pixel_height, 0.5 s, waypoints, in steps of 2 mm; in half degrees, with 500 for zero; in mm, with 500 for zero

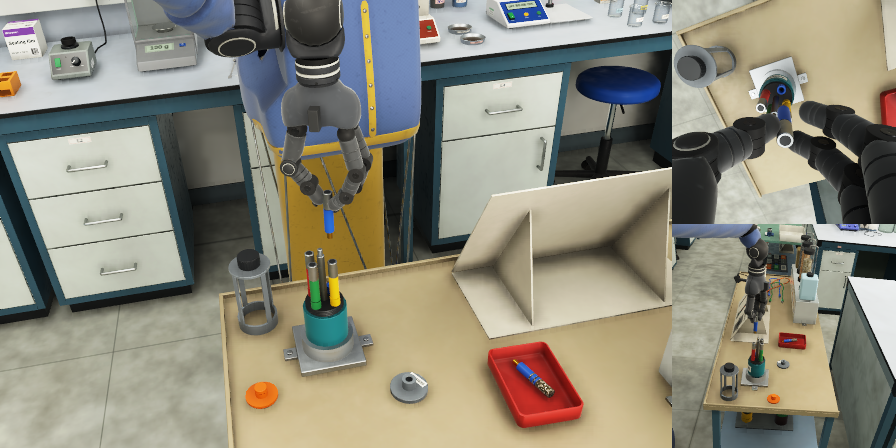R -41 486 827, 0 100 -1, 98 -1 -18, 10, tips 0 -15 177, 15 23 178, -15 13 179. Camera 1584, -3 55 84, 100 6 0

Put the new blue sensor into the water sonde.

R326225518501501500490t500507497i500500500m500487495
